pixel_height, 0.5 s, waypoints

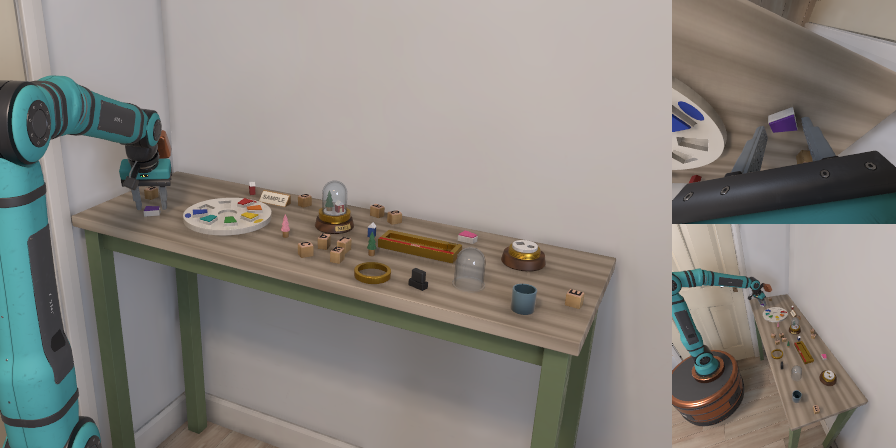R -436 634 1655, -3 94 35, -100 0 -8, 49. Camera 662, 0 38 92, 100 -1 0

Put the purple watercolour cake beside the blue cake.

R151204023500500500479
